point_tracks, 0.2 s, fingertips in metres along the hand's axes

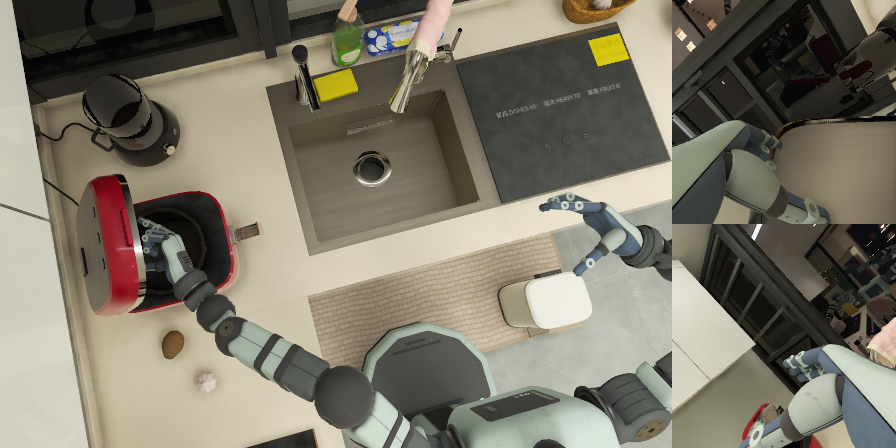R 333 19 710, -93 31 -21, -34 -94 9, 81, tips 13 -10 103, 18 89 104, 3 90 105, -11 90 102. L -373 39 938, -97 -17 18, -15 98 9, 54, tips 15 6 105, 11 -86 105, 5 -37 62, -8 -33 56. Camera 1340, 3 -18 -98
0: (632.5, 210.5, 0.735)
1: (579.2, 269.2, 0.705)
2: (552.7, 203.7, 0.714)
3 thumb: (0.013, -0.010, 0.103)
4 index: (0.018, 0.089, 0.104)
5 middle: (0.003, 0.090, 0.105)
6 ring: (-0.011, 0.090, 0.102)
10: (197.3, 254.7, 0.916)
11: (137.0, 262.5, 0.941)
12: (141.6, 224.3, 0.934)
13 thumb: (0.015, 0.006, 0.105)
14 index: (0.011, -0.086, 0.105)
15 middle: (0.005, -0.037, 0.062)
16 ring: (-0.008, -0.033, 0.056)

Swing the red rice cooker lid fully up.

0: (631.8, 210.9, 0.734)
1: (578.2, 269.6, 0.705)
2: (551.8, 203.9, 0.714)
10: (167.4, 261.9, 0.898)
11: (106.7, 270.1, 0.922)
12: (111.7, 231.3, 0.918)
13 thumb: (0.010, 0.006, 0.104)
14 index: (0.012, -0.085, 0.105)
15 middle: (0.005, -0.036, 0.063)
16 ring: (-0.009, -0.033, 0.056)
